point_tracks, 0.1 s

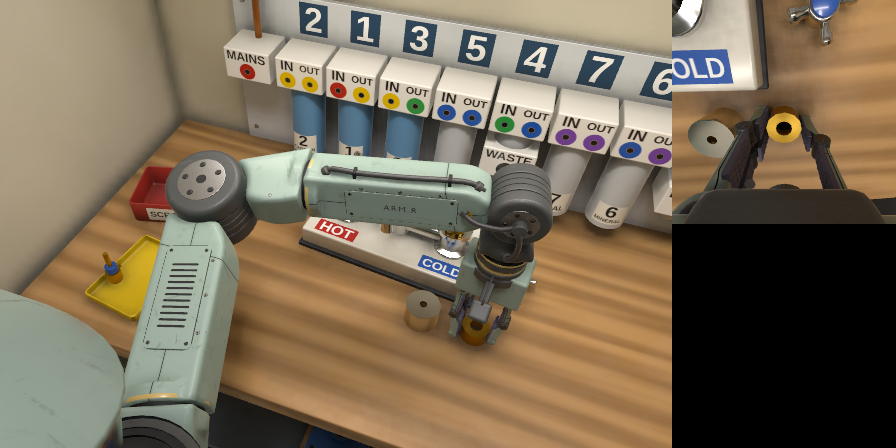R 203 147 783, -1 69 72, 89 34 -31, 39. Camera 689, 1 -69 -72
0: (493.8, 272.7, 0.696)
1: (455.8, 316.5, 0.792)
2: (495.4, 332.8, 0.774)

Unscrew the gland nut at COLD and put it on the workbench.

0: (493.3, 274.1, 0.699)
1: (450.5, 315.6, 0.797)
2: (500.1, 336.1, 0.774)
